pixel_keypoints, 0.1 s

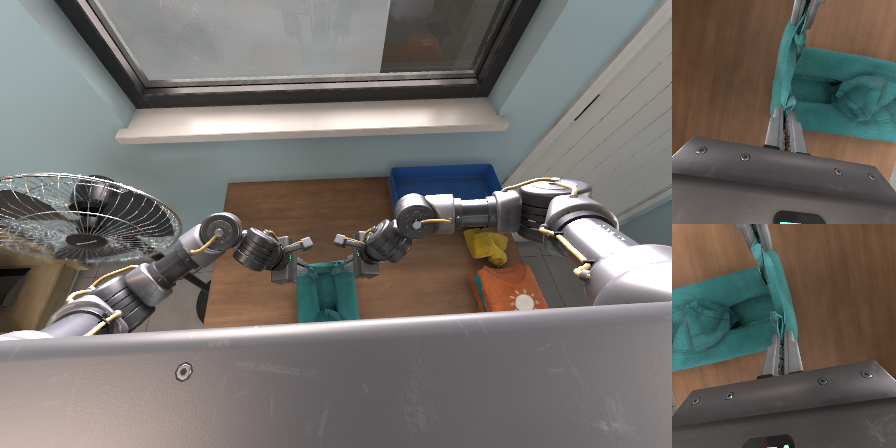R 36 113 766, -38 36 85, -5 -93 37, 4. L -93 122 761, 38 32 87, 6 93 -37, 5. Base. Camera 854, 0 -48 -88

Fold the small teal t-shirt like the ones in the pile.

R535558473513574480512566475 L441567472466580480466571475 B500500500
